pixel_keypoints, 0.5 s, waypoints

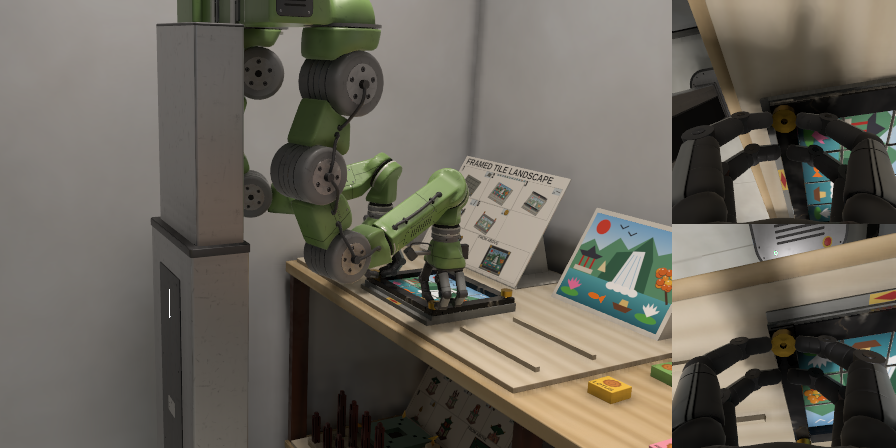R 225 176 1651, -2 97 23, -32 -23 92, 20, tips 19 -18 130, 18 18 131, -18 10 128, -18 -10 128. L 97 127 1846, -4 97 22, 96 -3 29, 20, tips 19 18 130, 18 -18 131, -18 -10 127, -18 11 127. Base. Camera 581, 3 -97 -22

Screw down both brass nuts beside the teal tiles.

R606544490599627495607623483t500505497i500493497m500501501r500499501 L535504502537579494529575510t499495498i500509496m500501500r500499500 B500500500
